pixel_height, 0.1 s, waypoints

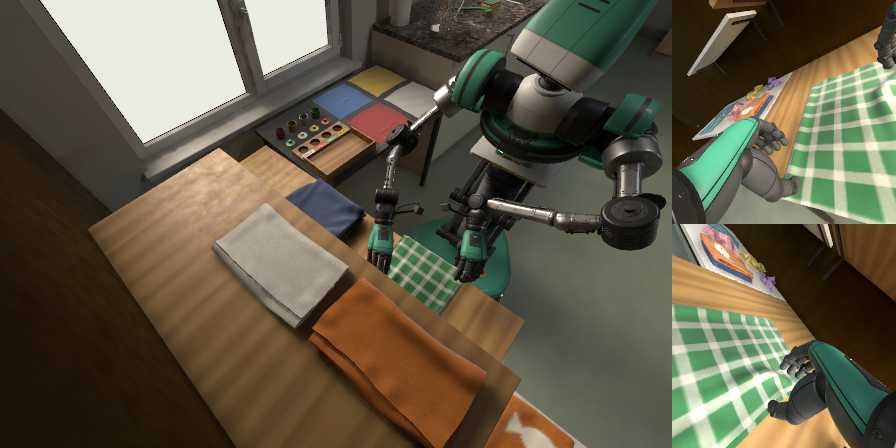R 102 883 463, -8 96 -25, -13 -26 -96, 49, tips 15 15 125, 21 79 125, 4 79 125, -13 79 122, -27 81 109. L 336 892 441, -16 95 -26, 18 29 94, 50, tips 15 -15 124, 21 -79 125, 4 -79 125, -12 -79 122, -28 -81 110. Base. Camera 949, -5 81 58, 100 6 0

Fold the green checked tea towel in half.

R386258071489506503499t500500500i500500500m500500500r500500500l500500500 L458268061489510506499t500500500i500500500r500501500l500501500 B500500500
